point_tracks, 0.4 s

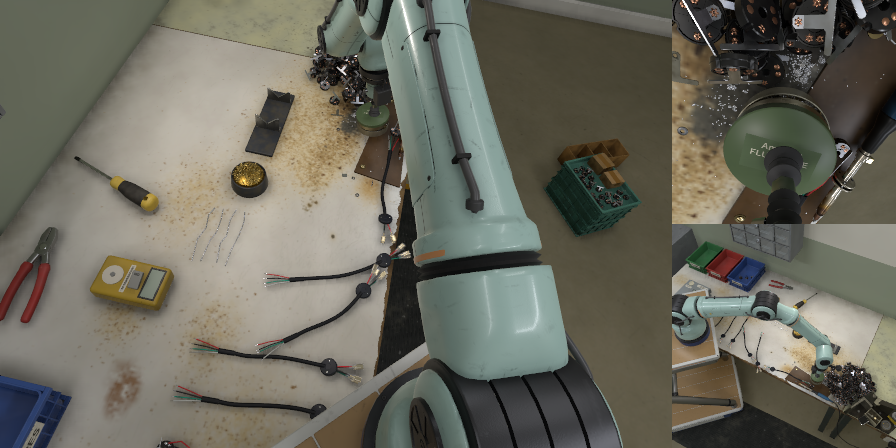R 83 -242 965, 3 56 83, 92 -34 20, 40. Camera 1511, 8 -52 -85
0: (376.0, 65.1, 0.866)
1: (360.8, 116.2, 0.959)
2: (385.6, 108.1, 0.971)

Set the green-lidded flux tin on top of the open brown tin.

0: (376.4, 63.1, 0.862)
1: (361.0, 114.6, 0.955)
2: (385.8, 106.5, 0.967)
